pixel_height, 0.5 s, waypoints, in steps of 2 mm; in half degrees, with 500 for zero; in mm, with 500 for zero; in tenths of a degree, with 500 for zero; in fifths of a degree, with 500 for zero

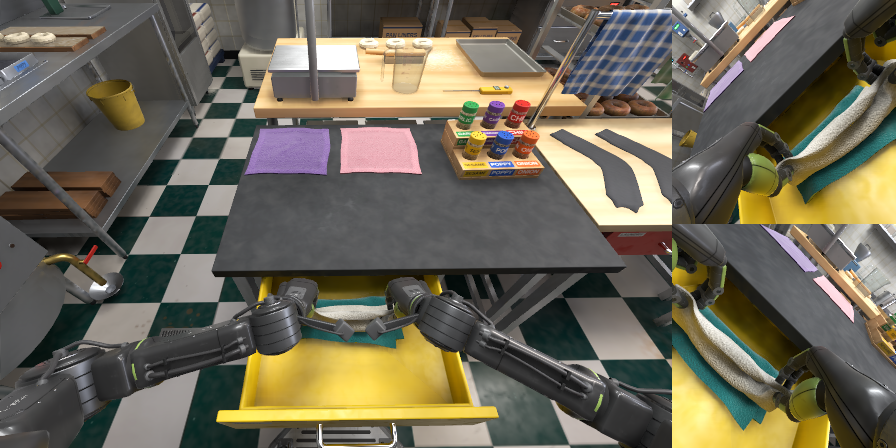R 134 614 259, 1 100 0, -17 1 99, 7, tips 16 38 124, 23 61 125, 6 59 124, -10 43 56, -22 42 51. L -64 616 259, -2 100 1, -14 1 -99, 6, tips 16 -42 122, 23 -63 125, 6 -62 125, -10 -43 56, -22 -42 51. Base. Head 0 50. Camera 1410, 0 77 64, 100 0 0

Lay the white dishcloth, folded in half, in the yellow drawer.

R395328388499504499493t500508497i500496499m500498499r500500500l500500500 L306330387497498499494t500497499i500504499m500504498r500500500l501501501 B500500500 E503500
